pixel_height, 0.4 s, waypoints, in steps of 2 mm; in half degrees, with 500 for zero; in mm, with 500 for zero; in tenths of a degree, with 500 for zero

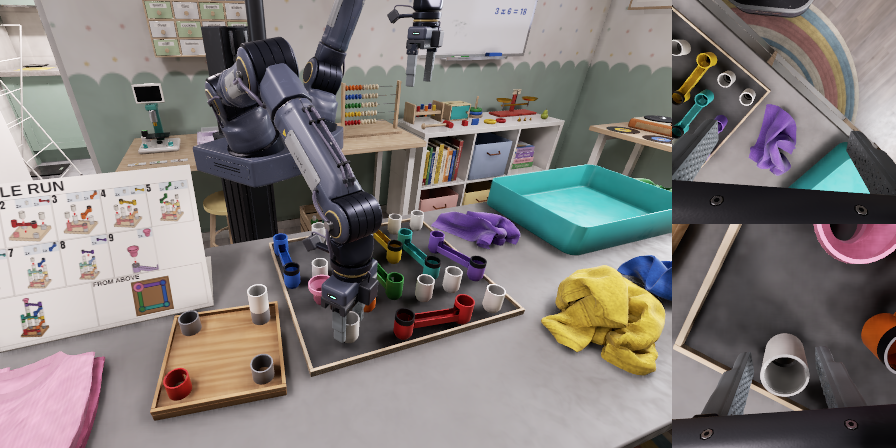R 28 474 456, 0 100 0, 55 0 84, 52. L 223 119 984, 0 100 0, 56 0 83, 110. Base. Camera 1298, 0 50 87, 100 -1 0

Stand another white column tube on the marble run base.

R348323411500500500478 L418078589 B500500500
